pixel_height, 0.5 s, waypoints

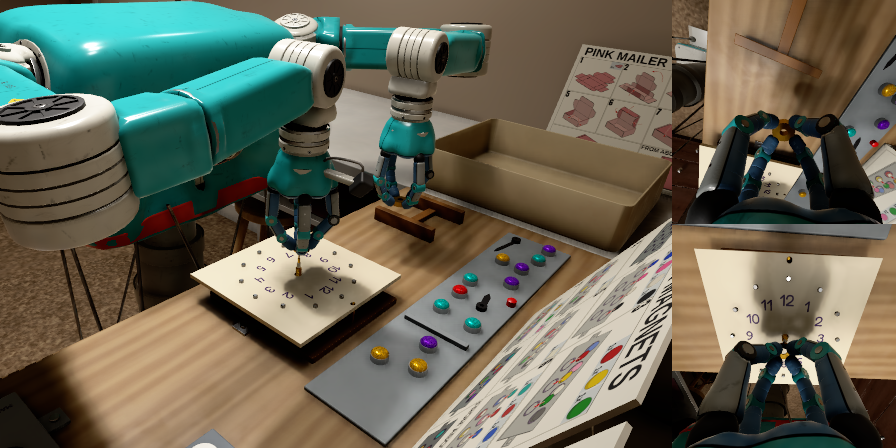R -26 331 593, 0 100 1, -99 0 -13, 9, tips 0 -12 122, 13 0 123, 0 11 123, -12 0 123. L 121 326 743, 1 100 0, 91 -1 41, 21, tips 0 17 123, 17 0 123, 0 -18 123, -17 0 123. Base. Camera 419, 3 46 89, 100 -6 0

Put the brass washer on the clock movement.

R297243083499500501491t500502499i495500498m500495498r506500497 L400196093500500500485t500495498i493502498m499506498r507502497 B500500500
